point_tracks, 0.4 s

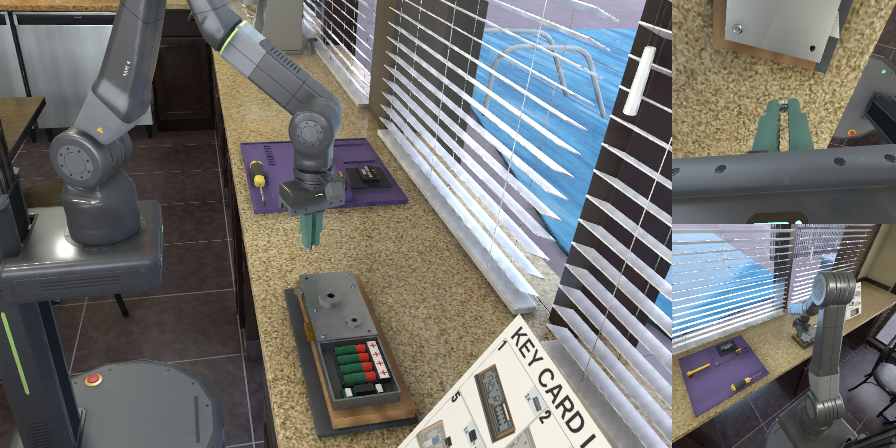R -47 29 1072, -5 86 51, -85 23 -47, 8. Base. Camera 1544, 5 -86 -51
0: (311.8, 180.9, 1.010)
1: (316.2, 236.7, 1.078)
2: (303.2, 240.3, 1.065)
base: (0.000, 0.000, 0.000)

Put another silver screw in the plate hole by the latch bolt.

0: (307.8, 199.3, 0.966)
1: (310.1, 256.3, 1.034)
2: (301.7, 260.5, 1.021)
